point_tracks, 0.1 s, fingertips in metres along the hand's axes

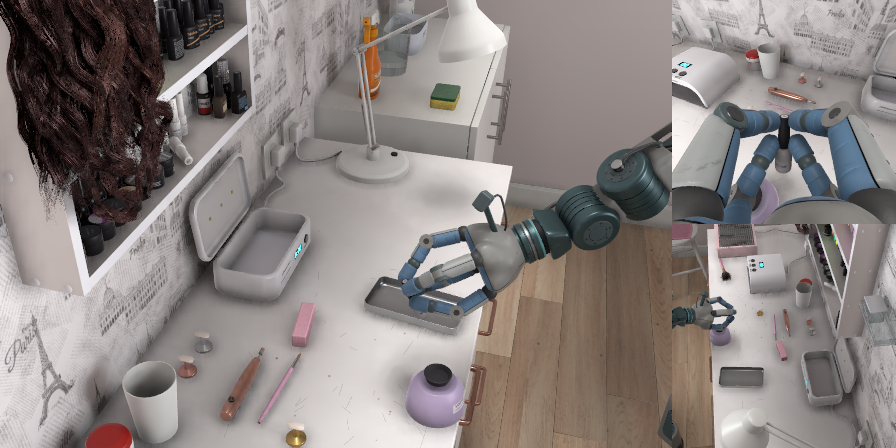R 113 92 1099, -92 39 11, 18 15 97, 18, tips 0 -18 157, 19 0 157, 0 19 157, -20 0 157. Camera 1612, 1 -84 -54
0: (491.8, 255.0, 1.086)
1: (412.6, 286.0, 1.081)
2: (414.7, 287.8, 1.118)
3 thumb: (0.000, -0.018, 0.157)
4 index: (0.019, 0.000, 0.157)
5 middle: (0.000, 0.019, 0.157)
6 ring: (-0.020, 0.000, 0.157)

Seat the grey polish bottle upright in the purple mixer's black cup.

0: (505.3, 262.7, 1.085)
1: (426.4, 289.7, 1.071)
2: (425.1, 291.1, 1.093)
3 thumb: (0.000, -0.012, 0.155)
4 index: (0.010, 0.000, 0.153)
5 middle: (0.000, 0.010, 0.153)
6 ring: (-0.011, 0.000, 0.153)
